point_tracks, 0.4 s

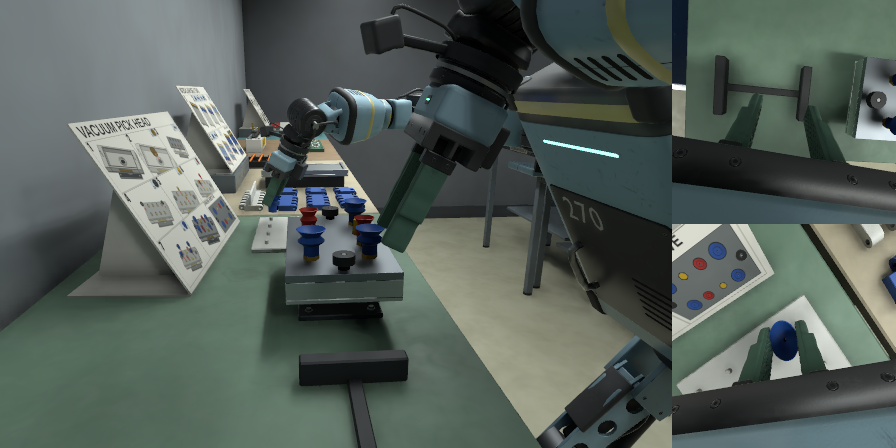R -152 -59 1084, -42 83 37, 30 -26 92, 25. L 52 1 406, -42 87 27, 3 -28 96, 46. Base. Camera 309, 0 -96 -28
0: (290.0, 152.7, 1.040)
1: (266.0, 199.8, 1.064)
2: (274.4, 195.8, 1.105)
10: (461.9, 96.1, 0.374)
11: (390.7, 214.4, 0.437)
12: (397.9, 235.8, 0.374)
base: (0.000, 0.000, 0.000)

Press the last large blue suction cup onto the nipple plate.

0: (299.9, 143.2, 0.956)
1: (274.5, 194.9, 0.978)
2: (279.8, 191.3, 1.013)
10: (462.0, 96.3, 0.374)
11: (390.7, 214.6, 0.437)
12: (397.9, 236.1, 0.374)
